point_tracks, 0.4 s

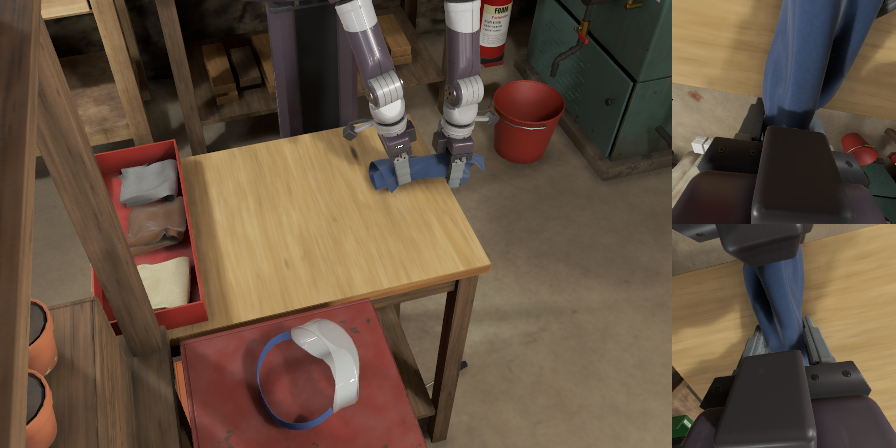R 141 -120 1537, 21 66 72, 24 68 -69, 51. L 254 -112 1574, -3 72 69, -24 -68 70, 47. Base. Camera 1874, -3 -68 -74
0: (390.6, 127.2, 1.451)
1: (393.8, 158.7, 1.562)
2: (403.6, 178.8, 1.513)
10: (455.4, 130.3, 1.491)
11: (442.2, 164.4, 1.597)
12: (452.7, 183.0, 1.551)
base: (0.000, 0.000, 0.000)

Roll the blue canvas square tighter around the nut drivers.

0: (390.6, 127.6, 1.451)
1: (394.1, 159.3, 1.562)
2: (403.5, 178.7, 1.514)
10: (454.9, 129.4, 1.490)
11: (442.6, 163.9, 1.595)
12: (452.5, 182.0, 1.549)
